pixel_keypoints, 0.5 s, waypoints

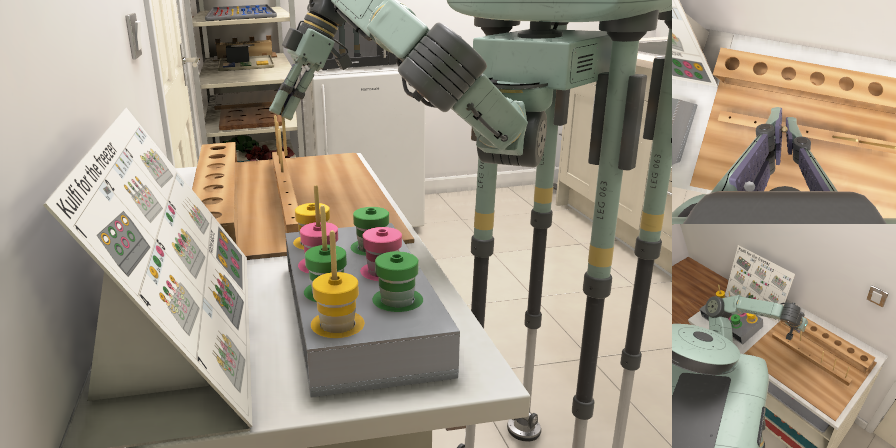R -100 -220 1171, -44 88 19, -32 -35 88, 4. Base. Camera 1296, -4 -93 -37

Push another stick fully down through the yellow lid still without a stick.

R491213312460322316457318315 B500500500
